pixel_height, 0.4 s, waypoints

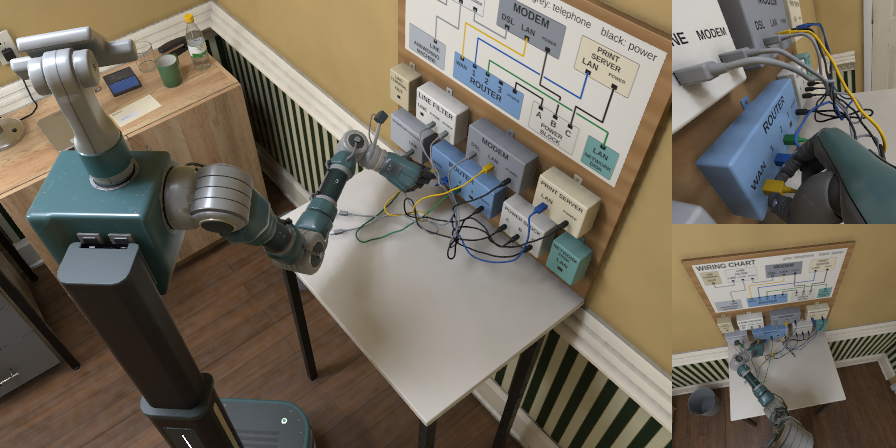R 158 1136 1122, 69 61 40, 55 -7 -83, 1, tips 17 36 124, 17 60 126, 6 45 63, -10 42 56, -22 42 51. Base. Camera 1248, -6 76 65, 100 8 0

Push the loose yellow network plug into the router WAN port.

R428172113500500500505t500496500i499503500m500500500r500499501l500500500 B500500500
